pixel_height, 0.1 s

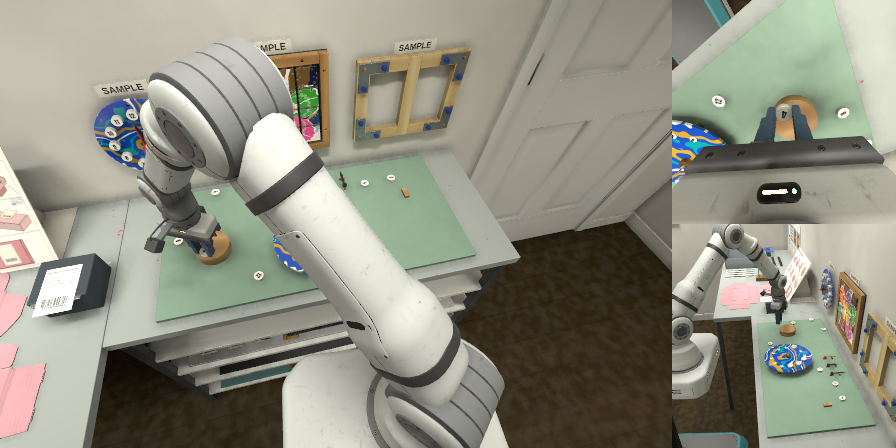R -311 659 417, -1 100 0, -97 -1 23, 23. Base. Head -7 53. Camera 747, 0 80 60, 100 0 0

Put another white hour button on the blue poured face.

R230245089500486499478 E500500
